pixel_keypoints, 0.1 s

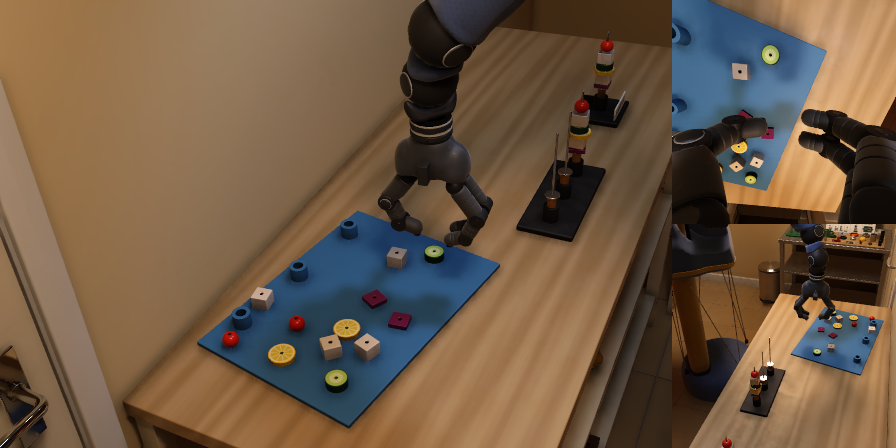R 152 17 1281, 10 81 58, 92 15 -36, 38, tips 0 -31 159, 15 30 161, -15 29 160. Base. Camera 897, -8 -81 -58

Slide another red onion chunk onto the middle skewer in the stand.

R574456486557549488597559487t500500500i500499500m500500500 B500500500
